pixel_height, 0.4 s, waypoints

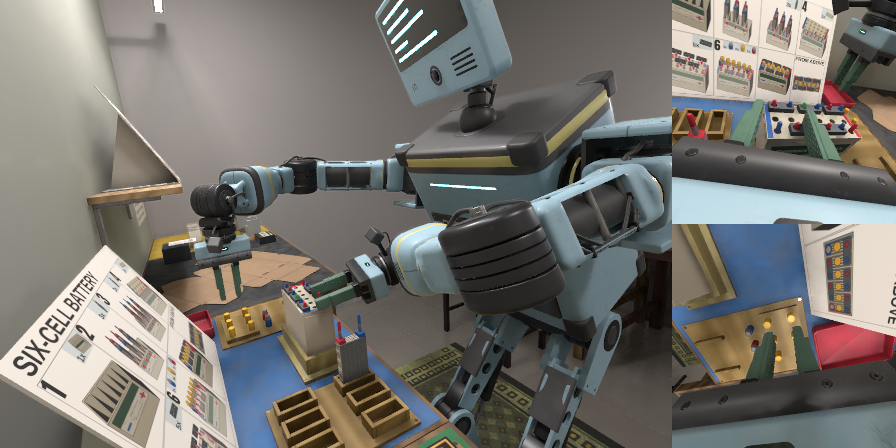R -265 283 672, 0 100 0, -90 -1 -43, 22. L -57 264 572, -96 22 -19, -20 -3 98, 49. Base. Camera 408, -2 22 98, 100 10 0

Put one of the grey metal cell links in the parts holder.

R260274167500500499500 L320301131497500494501 B500500500
